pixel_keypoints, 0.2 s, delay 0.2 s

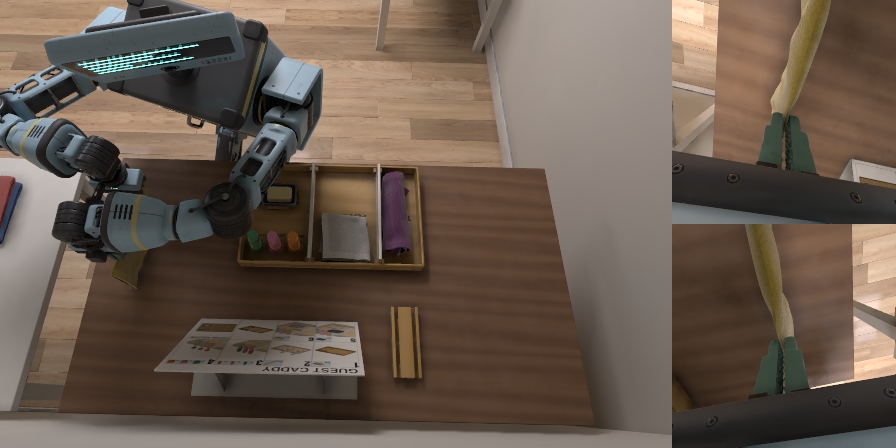R -537 -68 1118, -7 38 92, -100 -4 -5, 4. L -545 77 1055, -5 39 92, 100 3 4, 6. Base. Camera 1157, 1 -39 -92

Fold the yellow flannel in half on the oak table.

R299435521315466518308465517 L281526522304550520290549517 B500500500
